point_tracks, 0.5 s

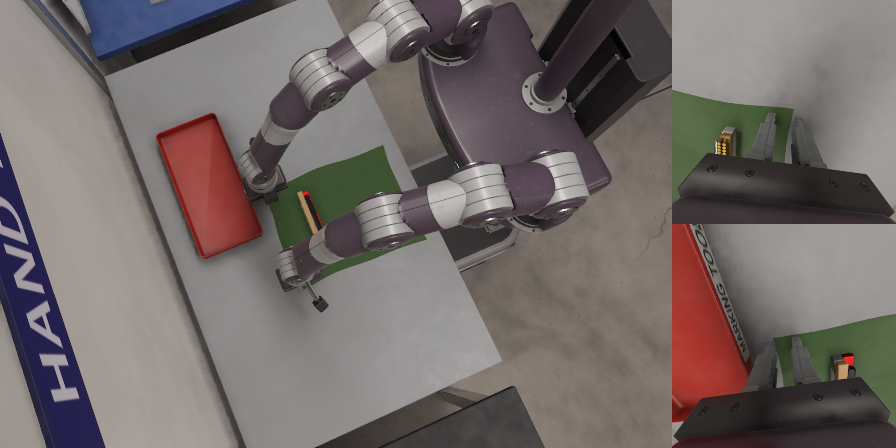R -163 -72 1503, 1 22 97, 92 -38 8, 24. L -79 130 1456, 2 21 98, -92 39 -7, 25. Base. Camera 1462, -1 -22 -98
0: (262.5, 179.5, 1.386)
1: (260.1, 197.2, 1.501)
2: (276.7, 190.5, 1.505)
10: (297.9, 270.7, 1.338)
11: (293.0, 281.4, 1.454)
12: (310.5, 273.9, 1.457)
base: (0.000, 0.000, 0.000)

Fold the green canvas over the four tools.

0: (262.7, 180.4, 1.391)
1: (260.2, 197.9, 1.506)
2: (276.8, 191.3, 1.510)
10: (298.2, 271.2, 1.344)
11: (293.3, 281.8, 1.459)
12: (310.7, 274.3, 1.462)
